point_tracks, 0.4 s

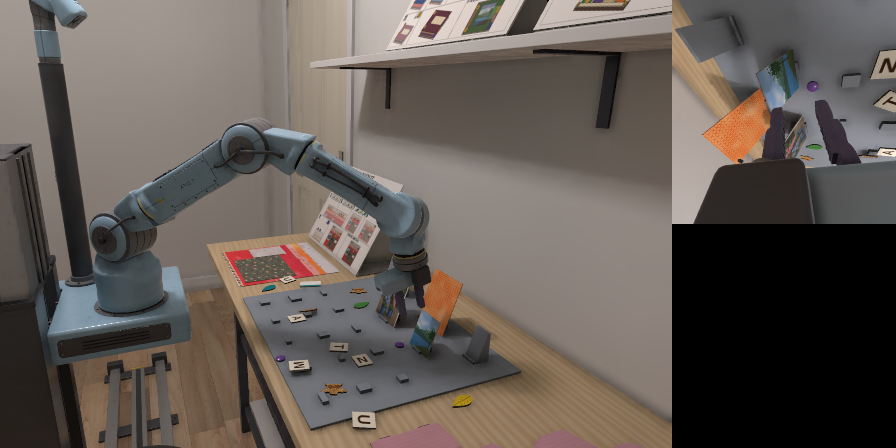R 167 160 973, 21 91 36, -90 32 -29, 32. Base. Camera 541, 0 -96 -28
0: (407.7, 249.1, 0.930)
1: (427.6, 296.7, 0.980)
2: (406.1, 306.1, 0.965)
base: (0.000, 0.000, 0.000)

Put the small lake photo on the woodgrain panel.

0: (420.1, 253.4, 0.941)
1: (439.2, 300.3, 0.991)
2: (418.1, 309.6, 0.977)
